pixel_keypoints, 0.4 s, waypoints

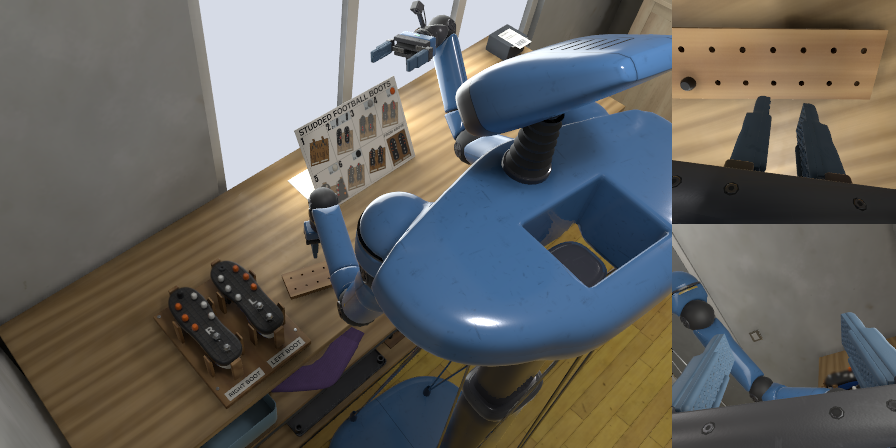R 136 -395 1512, -63 51 -59, -77 -34 54, 94. L -43 79 1810, -4 62 78, -98 14 -16, 25. Base. Camera 2388, 4 -61 -79

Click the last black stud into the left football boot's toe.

R582230500 L520500538511536538526537534
